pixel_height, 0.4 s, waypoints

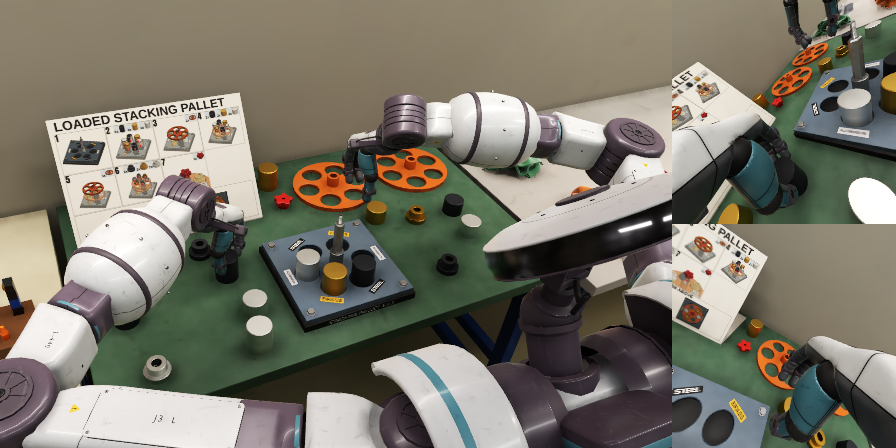R 114 768 1095, 1 100 0, -33 0 94, 54, tips 21 21 153, 34 95 155, 9 96 154. L -166 864 935, 0 100 0, -23 0 -97, 40, tips 22 -28 153, 34 -88 154, 8 -89 153. Base. Camera 921, 5 63 78, 100 -8 0

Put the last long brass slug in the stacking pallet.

R316162136501486501499t500500500i500500500m500500500 L234235095500509499486t502468491i498515496m500515495 B500500500
